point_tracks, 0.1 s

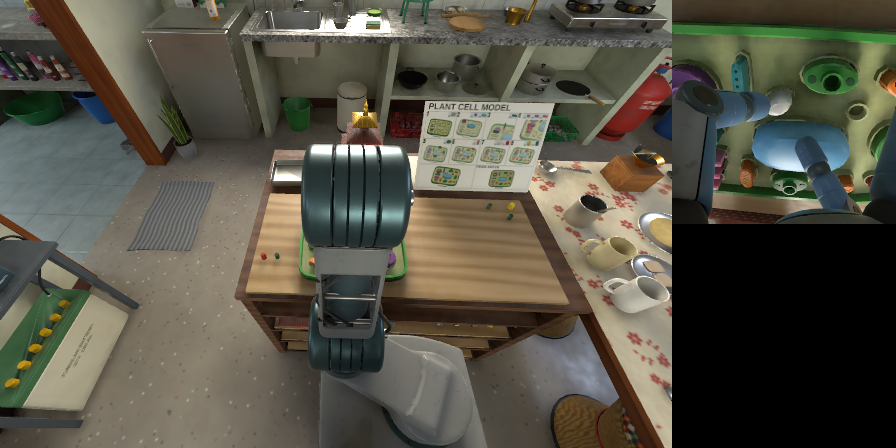R 47 64 765, 7 54 84, -73 -55 41, 37, tips 0 -28 157, 124 0 138, 0 27 158, -124 0 138. Base. Camera 742, 0 -60 -80
0: (351.0, 222.9, 0.664)
1: (359.4, 251.9, 0.753)
2: (344.2, 240.1, 0.777)
3: (0.000, -0.028, 0.157)
4: (0.124, 0.000, 0.138)
5: (0.000, 0.027, 0.158)
6: (-0.124, 0.000, 0.138)
base: (0.000, 0.000, 0.000)

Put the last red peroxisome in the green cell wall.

0: (334.3, 220.4, 0.662)
1: (345.3, 250.8, 0.749)
2: (328.6, 237.9, 0.775)
3: (0.000, -0.031, 0.157)
5: (0.000, 0.031, 0.158)
6: (-0.123, 0.000, 0.138)
